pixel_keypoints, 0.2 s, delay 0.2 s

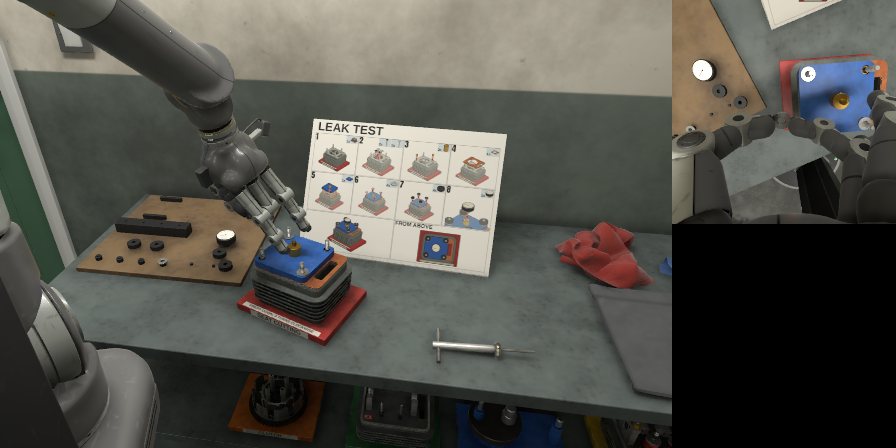R -155 -14 887, 16 71 69, 79 32 -52, 13, tips 0 -22 158, 30 101 174, 0 15 160, -30 102 173. Base. Camera 622, 0 -86 -52

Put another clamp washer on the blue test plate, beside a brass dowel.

R452419464467491467474497474t500503498i500500500m500497498r500499501 B500500500
